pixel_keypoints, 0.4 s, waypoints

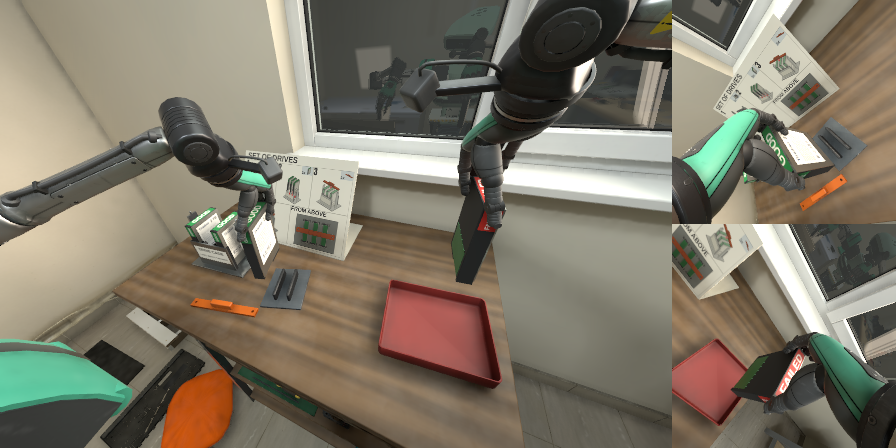R 212 -34 329, 26 84 48, 16 -53 84, 89, tips 15 -1 126, 21 96 125, 4 110 125, -13 108 122, -28 101 104. L -167 -4 467, -18 80 57, -31 51 -81, 82, tips 16 1 126, 22 -82 126, 3 -110 124, -14 -107 121, -28 -93 108. Base. Head 22 28. Camera 512, -6 -80 -60

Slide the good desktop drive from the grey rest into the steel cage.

R648331493657486516632444478t495543498i499500500m503467500r502479504 L369359452361465475395439451t495461499i498505499m504529501r504516503l500498500 B500500500
